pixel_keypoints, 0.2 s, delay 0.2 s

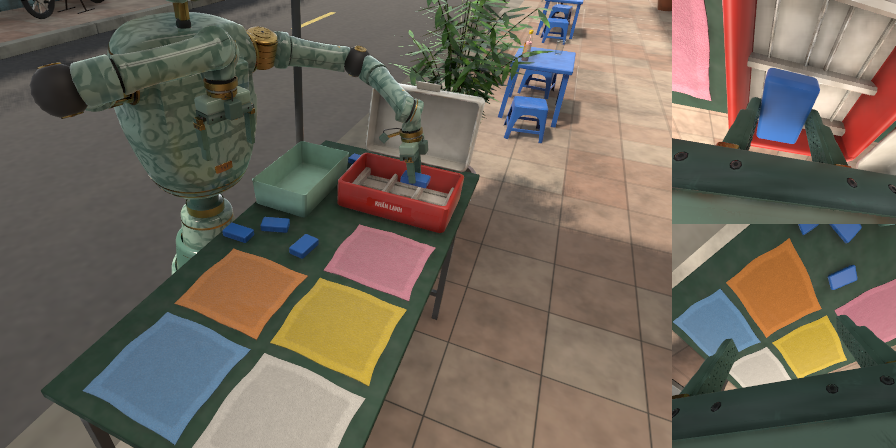R -241 -176 1022, -2 81 59, 69 -42 60, 110. L 248 -154 1427, 17 85 51, 43 -53 74, 50. Base. Camera 854, 2 -81 -59

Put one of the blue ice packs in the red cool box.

R386305500 L587394503593439501588452506 B500500500
